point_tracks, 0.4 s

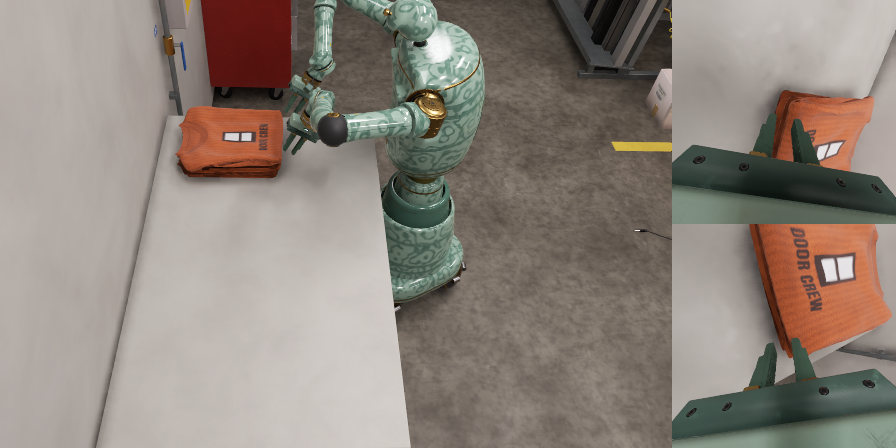R -161 -407 2301, -55 72 44, -83 -38 -42, 22. L -155 -254 2169, -53 66 53, -84 -35 -41, 22. Base. Camera 1563, 5 -67 -75
0: (307.9, 82.9, 2.248)
1: (295.3, 112.6, 2.310)
2: (285.3, 107.3, 2.292)
10: (307.1, 121.6, 2.105)
11: (283.7, 145.5, 2.160)
12: (294.6, 150.4, 2.177)
base: (0.000, 0.000, 0.000)

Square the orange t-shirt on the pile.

0: (309.2, 81.8, 2.244)
1: (297.2, 111.7, 2.307)
2: (287.0, 106.6, 2.290)
10: (308.4, 120.2, 2.102)
11: (285.3, 144.5, 2.157)
12: (296.2, 149.4, 2.174)
